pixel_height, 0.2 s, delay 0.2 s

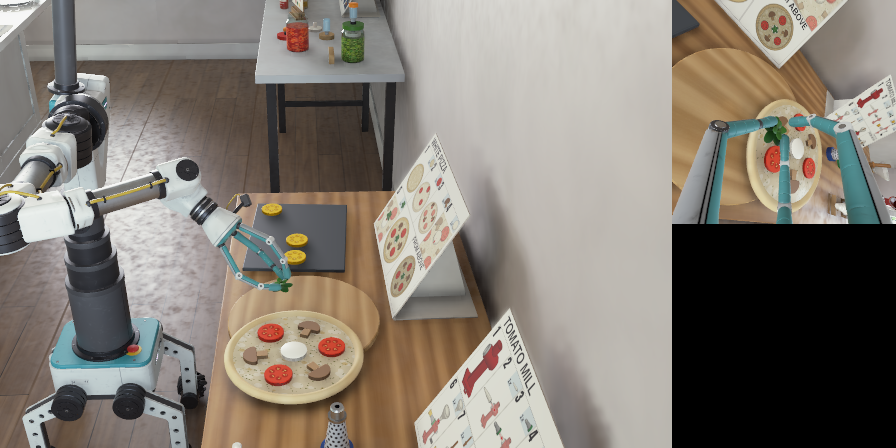R -112 947 1398, 75 59 -29, -4 -41 -91, 23, tips 0 -18 199, 13 8 198, -16 11 200. Base. Camera 1066, 0 50 86, 100 0 0

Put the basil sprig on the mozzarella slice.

R289318096500511500485t500503499i500500500m503495499 B500500500
